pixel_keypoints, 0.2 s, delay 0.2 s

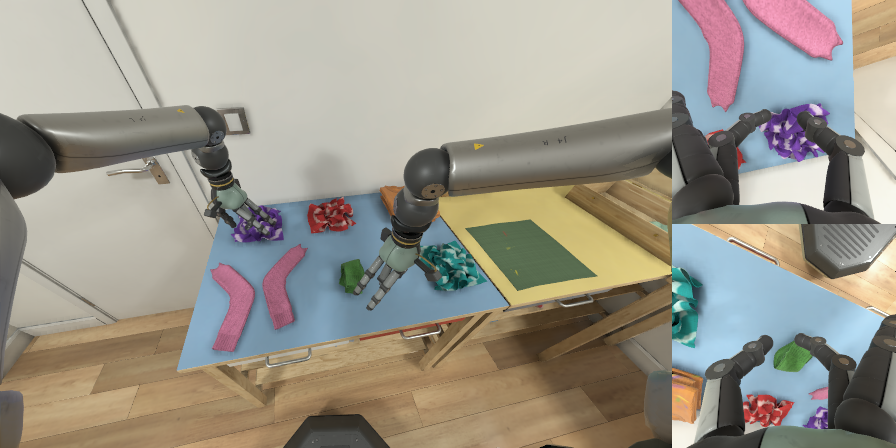R 144 136 566, 0 73 69, -79 42 -44, 24, tips 0 -22 145, 23 102 129, 0 20 147, -23 102 129. L -297 2 691, 0 73 69, -97 -15 16, 29, tips 0 25 145, 23 -103 129, 0 -23 146, -23 -101 131. Base. Camera 1413, 0 -73 -69

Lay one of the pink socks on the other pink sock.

R565532500563571503549587497t500500500i500500500m500500500r500500499 L378470498387513500398518496t500499500i500500501m500501500r500498498
